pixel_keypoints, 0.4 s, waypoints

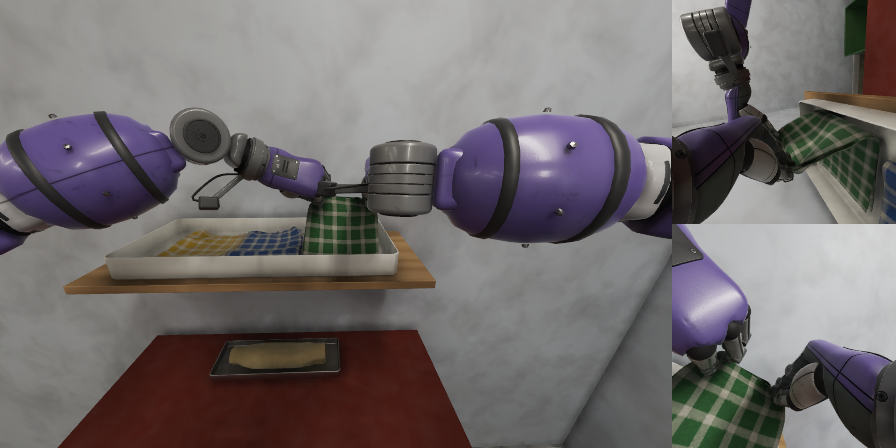R 70 -51 459, 0 46 89, 16 -88 45, 0, tips 17 40 125, 25 49 125, 5 48 125, -13 47 122. L -38 -51 459, 25 20 95, -96 -10 27, 0, tips 15 -42 125, 24 -52 126, 3 -50 126, -13 -47 122. Base. Head 0 20. Camera 621, 0 -94 -34

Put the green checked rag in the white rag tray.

R532427774527495676527486681t501525490i494487495m500493496r500500500 L469449746480490676487490680t503474489i495519492m502509495 B500500500 E500500
